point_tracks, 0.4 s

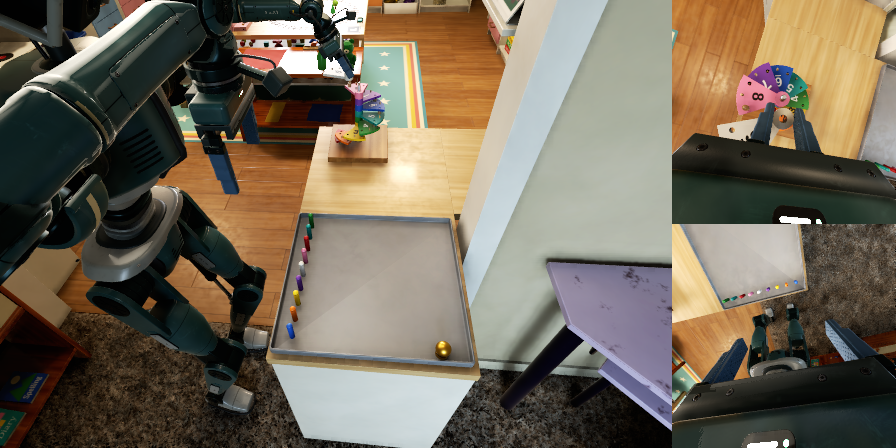R -142 -98 549, 4 68 74, -10 74 -67, 110. L 43 -481 1145, 53 58 62, -1 73 -68, 27. Base. Camera 801, -4 -68 -74
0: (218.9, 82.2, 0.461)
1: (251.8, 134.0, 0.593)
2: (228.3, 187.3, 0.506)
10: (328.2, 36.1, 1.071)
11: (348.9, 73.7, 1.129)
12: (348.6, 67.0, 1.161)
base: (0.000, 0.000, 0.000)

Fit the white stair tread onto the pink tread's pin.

0: (218.8, 82.2, 0.461)
1: (251.8, 134.0, 0.592)
2: (228.2, 187.3, 0.505)
10: (334.3, 36.8, 1.072)
11: (354.5, 72.4, 1.139)
12: (354.3, 69.4, 1.154)
